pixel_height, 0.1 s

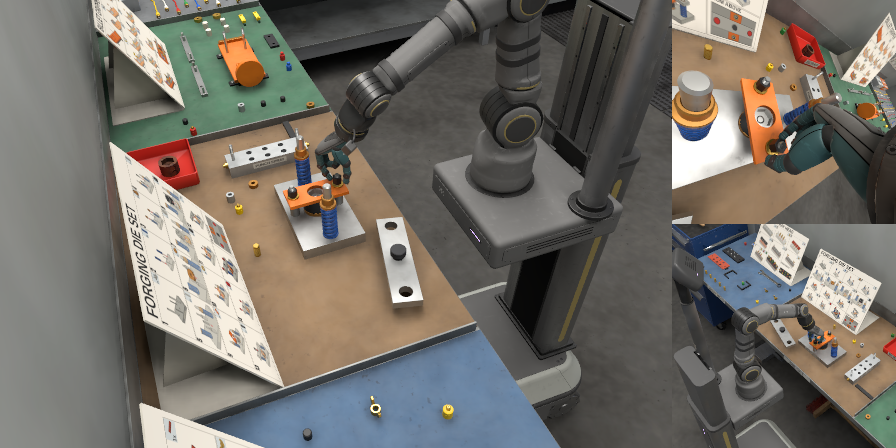R -37 733 915, 16 98 -9, -84 18 52, 16, tips 13 19 105, 13 60 105, 5 37 61. Base. Camera 825, -4 69 73, 100 5 0

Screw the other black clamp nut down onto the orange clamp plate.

R336176093500432500499t500500500i500500500m500500500 B500500500
